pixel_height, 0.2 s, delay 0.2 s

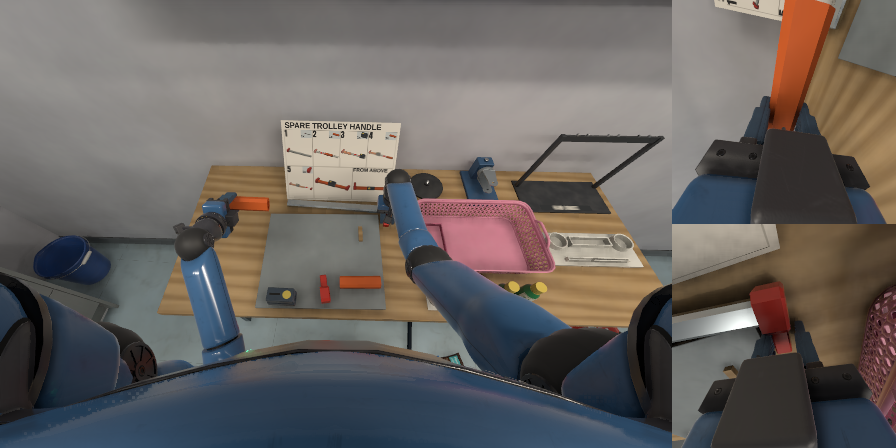R 197 832 514, 3 100 -1, 99 -3 -11, 31. L -306 614 437, 0 51 86, -3 86 -51, 38. Base. Head 1 59. Camera 847, 0 86 51, 100 0 0

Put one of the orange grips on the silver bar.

R386219014500500500469 L231202233500500500490 B500500500 E499500
